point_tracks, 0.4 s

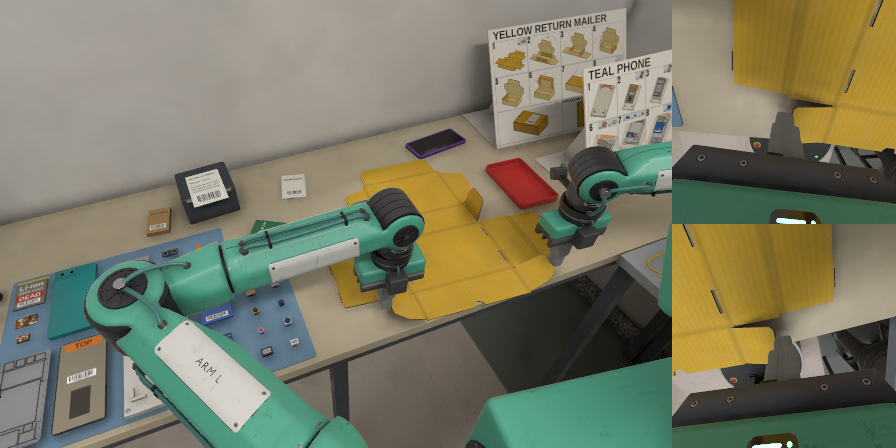R 431 68 836, 5 71 71, 97 -21 15, 0. L 91 140 781, 2 71 70, 96 -20 17, 0. Base. Camera 687, -3 -71 -70
0: (576.3, 213.3, 0.751)
1: (550.3, 258.8, 0.835)
2: (559.4, 256.4, 0.838)
10: (389.0, 256.3, 0.697)
11: (389.6, 298.2, 0.783)
12: (379.3, 300.7, 0.780)
base: (0.000, 0.000, 0.000)

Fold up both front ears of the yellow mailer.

0: (562.5, 205.6, 0.726)
1: (536.4, 253.4, 0.809)
2: (545.8, 251.2, 0.812)
10: (413.2, 239.6, 0.683)
11: (411.9, 283.9, 0.770)
12: (401.5, 286.4, 0.766)
